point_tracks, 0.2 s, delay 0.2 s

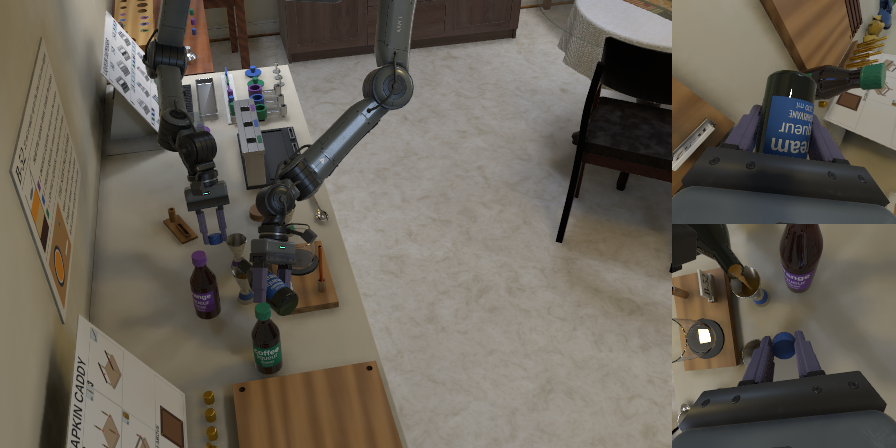R -279 29 1802, 15 96 23, -97 19 -15, 31. L -138 158 1666, -3 99 -10, -60 -10 -79, 61. Base. Camera 1251, -3 -78 -62
0: (203.9, 185.1, 1.774)
1: (224.9, 233.6, 1.806)
2: (202.9, 237.9, 1.798)
10: (272.6, 240.8, 1.679)
11: (257.2, 296.4, 1.634)
12: (282.8, 297.5, 1.698)
base: (0.000, 0.000, 0.000)

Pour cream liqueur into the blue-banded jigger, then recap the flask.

0: (204.0, 185.1, 1.774)
1: (222.6, 234.0, 1.804)
2: (205.4, 237.4, 1.798)
10: (273.2, 241.4, 1.679)
11: (260.9, 297.3, 1.645)
12: (279.4, 297.8, 1.693)
